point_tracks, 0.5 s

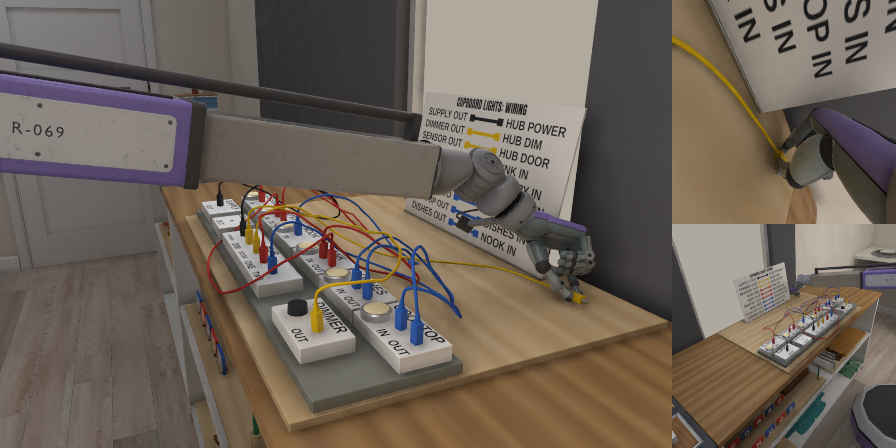R 359 104 817, 24 94 -25, 92 -13 37, 0, tips 13 40 121, 16 61 122, 6 35 83, -9 30 73, -16 32 63. Base. Camera 1212, -1 -95 -30
0: (542.8, 217.4, 0.847)
1: (564.2, 291.8, 0.813)
2: (574.0, 289.5, 0.820)
3: (0.013, 0.040, 0.121)
4: (0.016, 0.061, 0.122)
5: (0.006, 0.035, 0.083)
6: (-0.009, 0.030, 0.073)
7: (-0.016, 0.032, 0.063)
base: (0.000, 0.000, 0.000)

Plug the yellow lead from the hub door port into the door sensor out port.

0: (531.4, 196.0, 0.824)
1: (551.2, 272.0, 0.792)
2: (561.7, 269.8, 0.799)
3: (0.016, 0.052, 0.118)
4: (0.017, 0.052, 0.120)
5: (0.007, 0.034, 0.077)
6: (-0.009, 0.029, 0.066)
7: (-0.016, 0.030, 0.058)
